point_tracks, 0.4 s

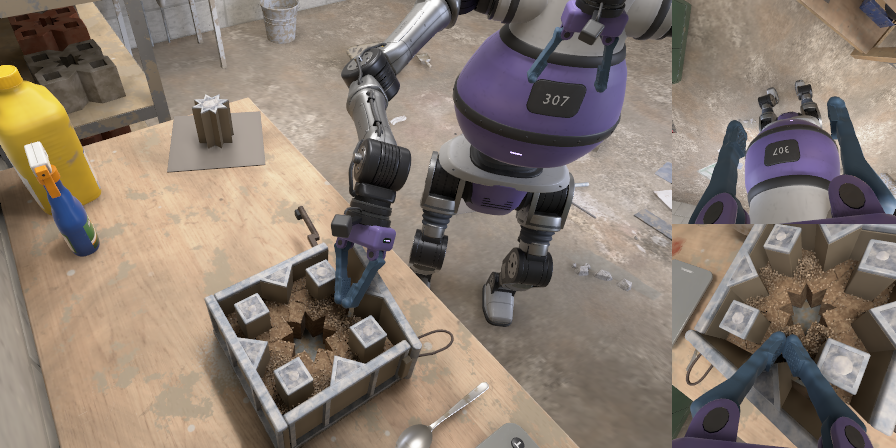R 17 114 706, -24 96 11, -70 -25 67, 0. L 404 -254 803, -4 68 73, -98 -17 11, 100. Camera 1570, 4 -68 -73
0: (365.9, 221.8, 0.693)
1: (351.0, 299.3, 0.699)
2: (341.7, 294.7, 0.713)
10: (597.0, 7.5, 0.716)
11: (530.7, 73.1, 0.810)
12: (601.5, 82.5, 0.797)

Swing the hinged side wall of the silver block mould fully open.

0: (383.8, 213.4, 0.707)
1: (369.0, 289.5, 0.713)
2: (359.5, 285.1, 0.727)
10: (597.1, 7.7, 0.716)
11: (530.7, 73.3, 0.810)
12: (601.6, 82.6, 0.797)
